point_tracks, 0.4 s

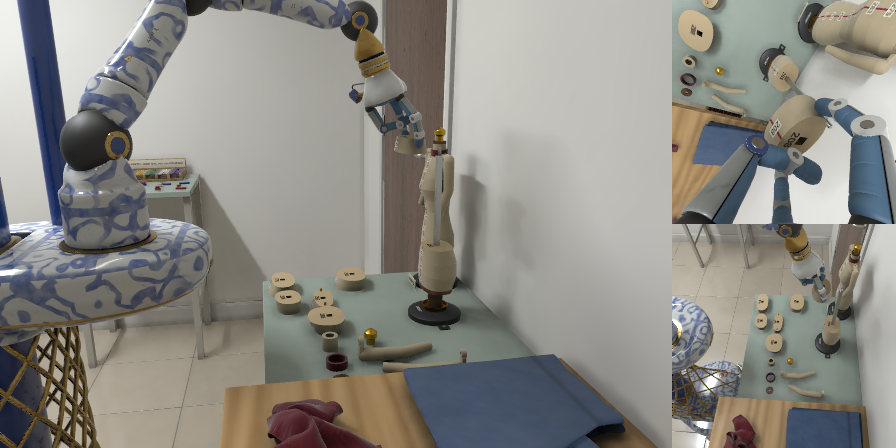R 136 -169 1127, 37 88 29, 92 -39 4, 68, tips 0 28 101, 45 21 148, -44 21 148. Base. Camera 533, -2 -97 -26
0: (380.9, 85.5, 1.092)
1: (381.1, 149.5, 1.125)
2: (420.3, 132.9, 1.129)
3: (0.000, 0.028, 0.101)
4: (0.045, 0.021, 0.148)
5: (-0.044, 0.021, 0.148)
base: (0.000, 0.000, 0.000)

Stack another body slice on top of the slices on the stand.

0: (407.1, 78.1, 1.108)
1: (409.8, 139.9, 1.142)
2: (441.8, 126.4, 1.145)
4: (0.026, 0.017, 0.145)
5: (-0.025, 0.017, 0.145)
